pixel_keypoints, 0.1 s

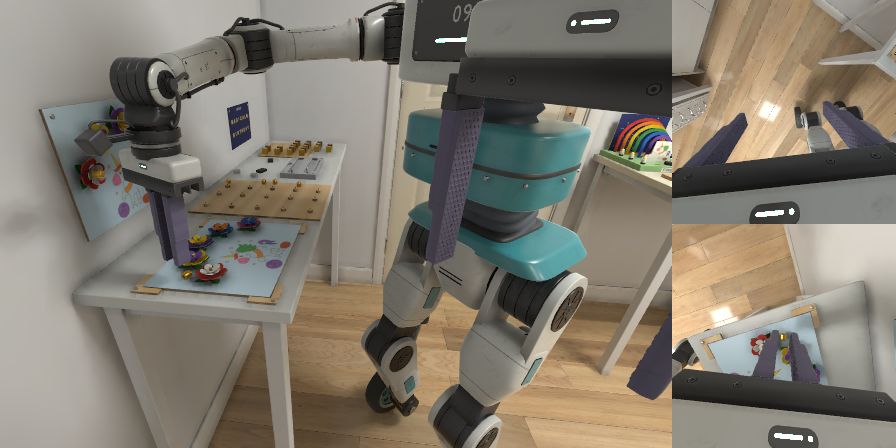R -263 49 538, -4 91 41, -85 -25 47, 19. L 124 45 217, -2 89 45, -54 -39 75, 128. Base. Camera 352, 2 -89 -45

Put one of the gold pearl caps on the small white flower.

R329447509349555508333545505 L751314500 B500500500
